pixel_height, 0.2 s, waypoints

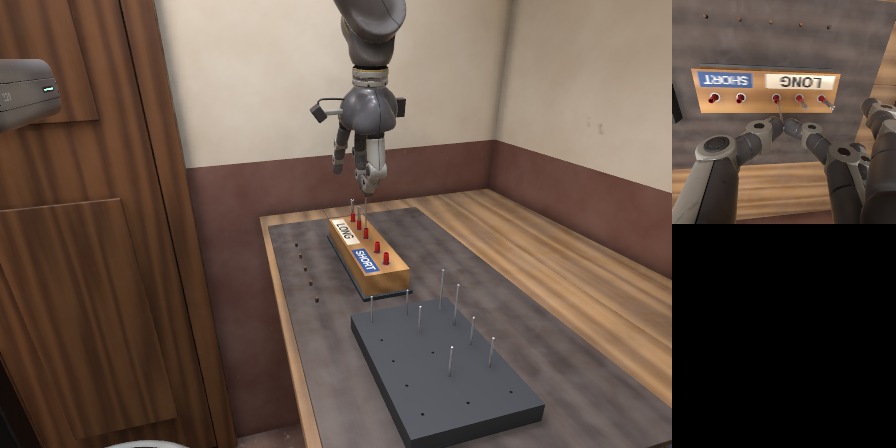R 49 225 714, -3 99 12, -25 -12 96, 0, tips 0 -13 175, 30 95 176, 0 9 178, -30 95 176. Camera 397, -1 40 92, 100 3 0

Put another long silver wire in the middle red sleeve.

R365184167500500499501t500504498i500500500m500491496r500500500
